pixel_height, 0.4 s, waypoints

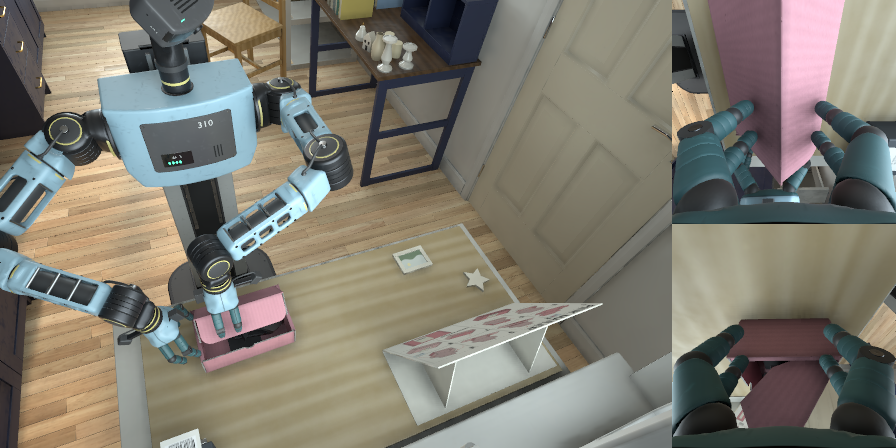R -281 963 420, 33 93 14, -38 0 93, 79, tips 19 -48 131, 19 48 131, -19 48 131, -19 -48 131. L -181 883 442, 1 100 -3, 39 -4 -92, 60, tips 18 38 131, 19 -38 131, -19 -38 131, -19 39 131. Base. Camera 1051, 6 77 63, 100 -8 0

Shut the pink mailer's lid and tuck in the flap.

R186338078499500502501t500500500i500500500m500502502r500505502 L227325133528500512499t501499501i500500500m500499500r500500500 B500500500
